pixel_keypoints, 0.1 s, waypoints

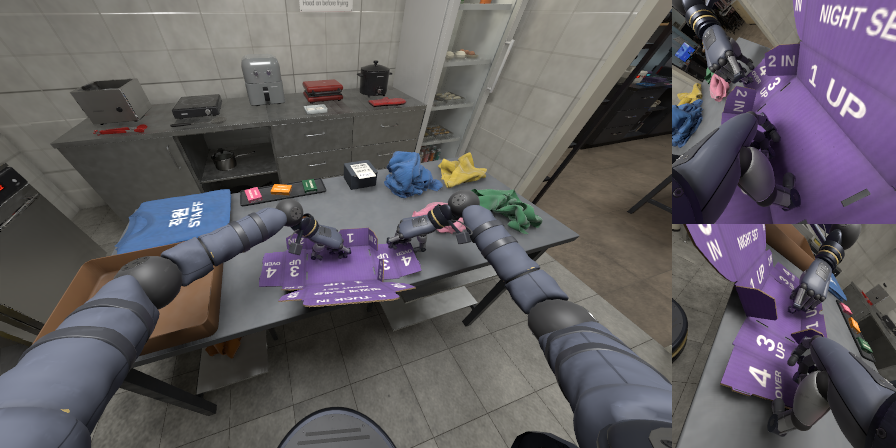R 216 85 714, -6 71 70, -99 -11 2, 33, tips 15 13 108, 16 78 107, 6 44 74, -10 40 66, -21 39 60. L -17 113 717, 0 70 71, -100 4 -5, 31, tips 16 -15 107, 16 -78 107, 6 -44 74, -10 -40 66, -21 -39 59. Base. Camera 1418, 0 -72 -69

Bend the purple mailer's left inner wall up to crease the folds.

R574493494567536494556533493t502507496i500500500m500500499r499500500l500500500 L492524534483561526502559527t503505499i498488504m500500499l500500501 B500500500
